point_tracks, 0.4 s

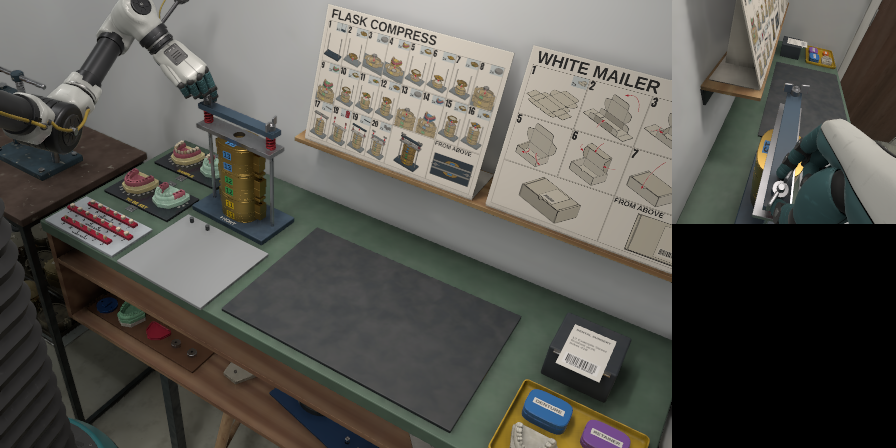R -282 -283 1455, 25 57 78, 70 45 -55, 10, tips 9 29 123, 16 64 125, 7 44 63, -10 41 57, -22 41 52. Base. Camera 934, 5 -80 -59
0: (183.3, 51.7, 1.361)
1: (202.5, 91.5, 1.463)
2: (210.7, 96.4, 1.446)
3: (0.009, 0.029, 0.123)
4: (0.016, 0.064, 0.125)
5: (0.007, 0.044, 0.063)
6: (-0.010, 0.041, 0.057)
7: (-0.022, 0.041, 0.052)
base: (0.000, 0.000, 0.000)

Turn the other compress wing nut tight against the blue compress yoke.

0: (181.6, 51.9, 1.361)
1: (203.9, 92.7, 1.460)
2: (208.9, 96.0, 1.448)
3: (0.015, 0.034, 0.123)
4: (0.016, 0.060, 0.124)
5: (0.007, 0.045, 0.063)
6: (-0.010, 0.043, 0.056)
7: (-0.021, 0.041, 0.051)
